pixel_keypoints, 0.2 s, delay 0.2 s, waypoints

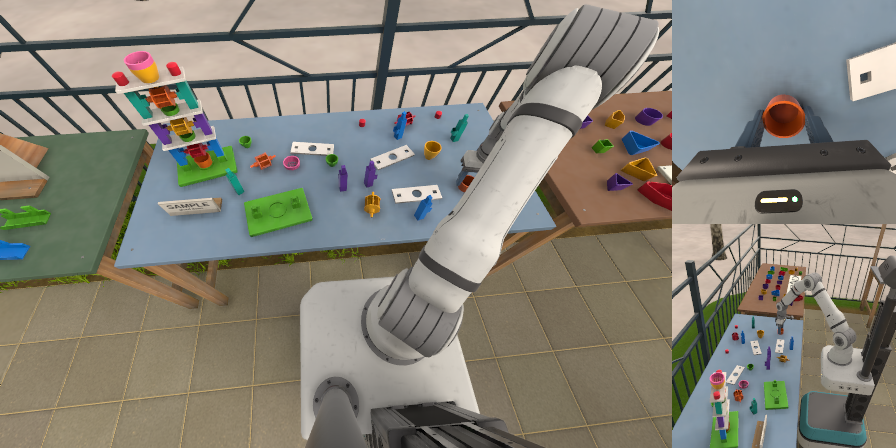R 447 -140 853, -1 49 87, -99 -12 6, 51. Base. Camera 704, 0 -49 -87

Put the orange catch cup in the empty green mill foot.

R646383439637426446618423446 B500500500
